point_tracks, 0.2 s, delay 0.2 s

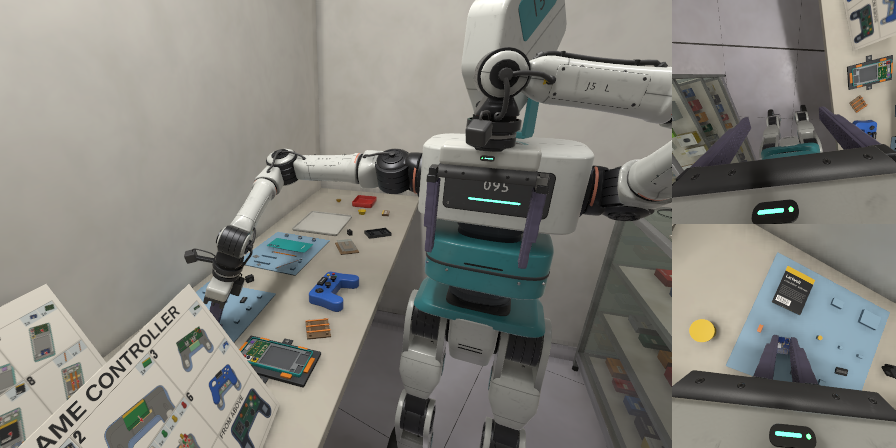R -313 253 936, -33 83 46, 5 -47 88, 22. L 219 42 581, 1 92 38, -91 -15 39, 128. Base. Camera 611, -1 -92 -38
0: (221.3, 287.1, 0.882)
1: (209.6, 328.0, 0.918)
2: (215.2, 316.5, 0.955)
10: (484.4, 175.6, 0.535)
11: (426.4, 241.5, 0.609)
12: (525.3, 258.0, 0.552)
base: (0.000, 0.000, 0.000)

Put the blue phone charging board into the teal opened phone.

0: (221.8, 273.7, 0.865)
1: (210.7, 316.3, 0.900)
2: (215.4, 305.6, 0.935)
